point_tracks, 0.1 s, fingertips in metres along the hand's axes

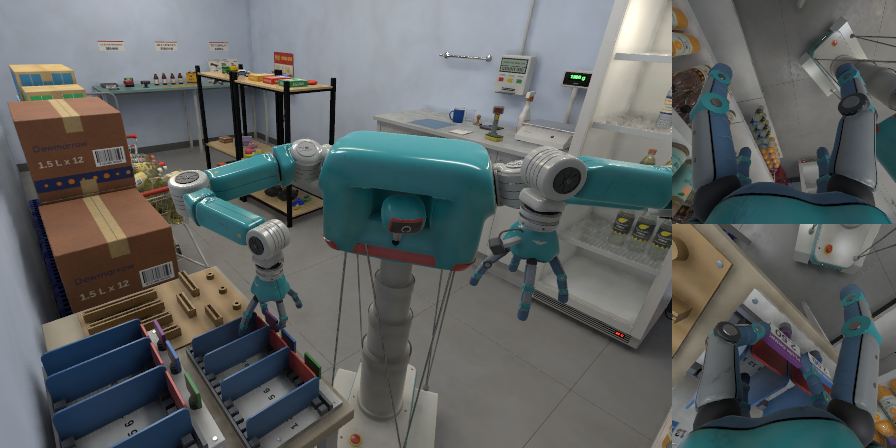R -150 219 900, -5 88 47, 63 39 -67, 45, tips 0 -28 122, 76 0 121, 0 30 122, -75 0 122. L 321 113 681, -3 89 45, -96 -16 24, 126, tips 0 73 123, 73 0 123, 0 -73 123, -73 0 123. Base. Camera 1485, 3 -89 -45
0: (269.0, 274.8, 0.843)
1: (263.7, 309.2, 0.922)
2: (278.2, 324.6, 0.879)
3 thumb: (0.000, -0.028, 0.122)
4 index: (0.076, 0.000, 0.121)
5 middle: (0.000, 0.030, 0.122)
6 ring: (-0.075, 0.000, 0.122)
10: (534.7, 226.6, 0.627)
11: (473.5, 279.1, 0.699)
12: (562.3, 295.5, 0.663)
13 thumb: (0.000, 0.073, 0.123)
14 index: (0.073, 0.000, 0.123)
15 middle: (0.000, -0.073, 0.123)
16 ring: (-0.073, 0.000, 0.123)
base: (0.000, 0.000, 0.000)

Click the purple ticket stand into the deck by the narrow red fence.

0: (268.1, 274.2, 0.846)
1: (265.1, 311.0, 0.918)
2: (276.4, 322.6, 0.884)
3 thumb: (0.000, 0.004, 0.103)
4 index: (0.077, 0.000, 0.122)
5 middle: (0.000, -0.016, 0.088)
6 ring: (-0.076, 0.000, 0.122)
10: (534.8, 226.3, 0.627)
11: (473.5, 278.8, 0.699)
12: (562.3, 295.3, 0.663)
